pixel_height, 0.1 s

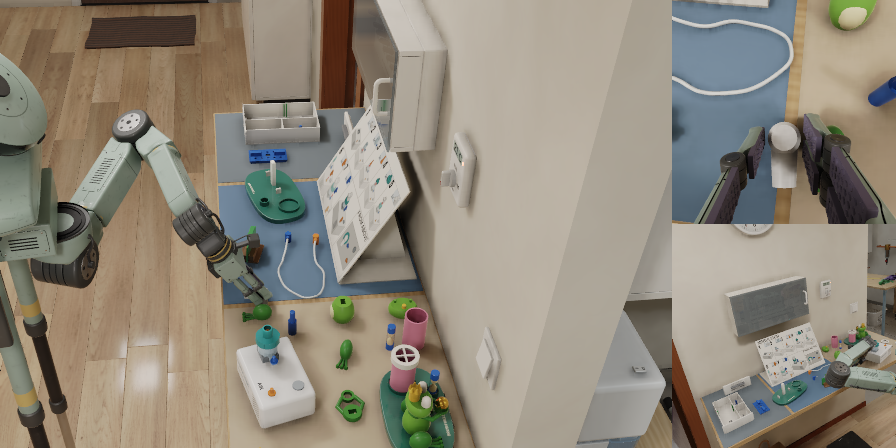R -131 1288 1391, 52 85 13, 24 1 -97, 35. Base. Camera 1333, 2 62 79, 100 -4 0

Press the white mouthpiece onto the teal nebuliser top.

R258291033500500500500 B500500500
